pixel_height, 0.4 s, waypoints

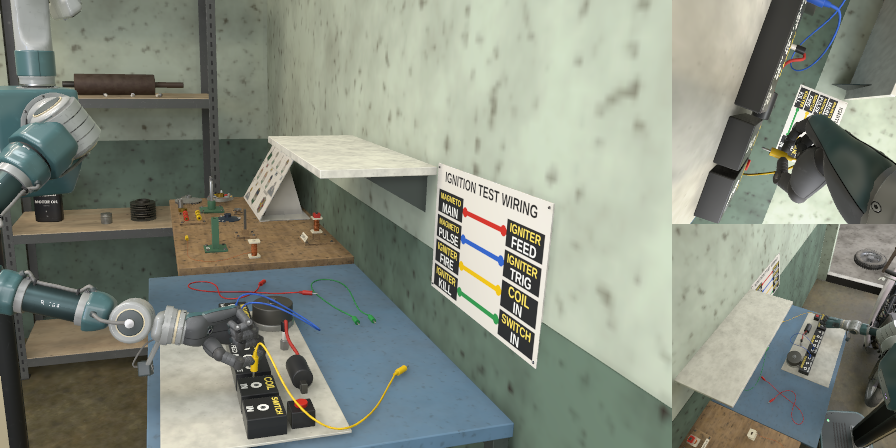R -120 488 973, 82 32 -47, 52 -8 85, 0, tips 18 35 106, 20 56 108, 6 45 62, -10 43 56, -22 42 51. Base. Camera 584, 0 25 97, 100 -2 0

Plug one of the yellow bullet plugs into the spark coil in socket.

R260359096500500500499t501507497i501492496m500500500r500500500l501499501 B500500500
